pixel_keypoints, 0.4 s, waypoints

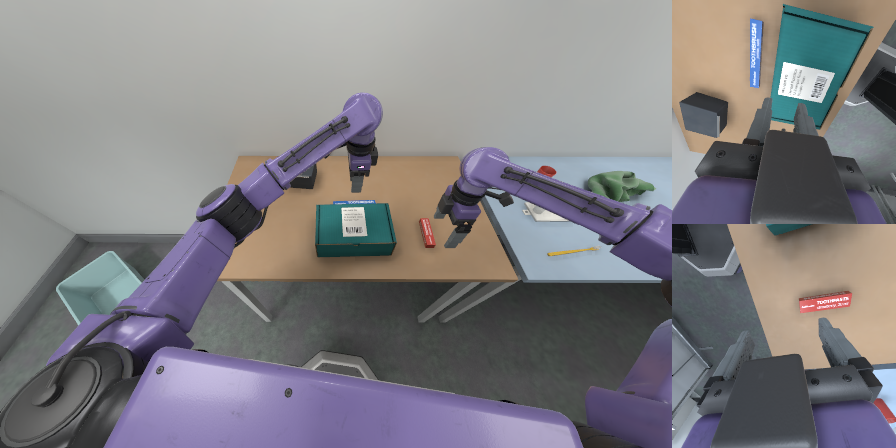R 307 14 629, 0 64 77, 0 -77 64, 94. L 57 -119 647, 0 53 85, 4 85 -53, 34. Base. Camera 675, 0 -58 -81

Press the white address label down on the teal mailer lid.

R626460500614533496602481504 L526322329523416325520370389 B500500500
